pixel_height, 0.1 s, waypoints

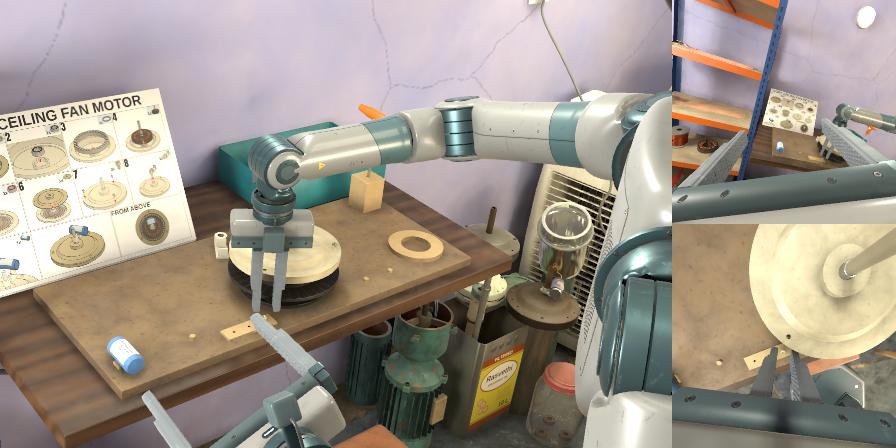R -31 860 1263, 0 100 0, 99 0 16, 22. L -74 613 773, -54 8 84, 74 -43 51, 128. Base. Camera 920, 5 48 87, 100 -10 0

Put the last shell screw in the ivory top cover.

R264310043500499500500 L208364307
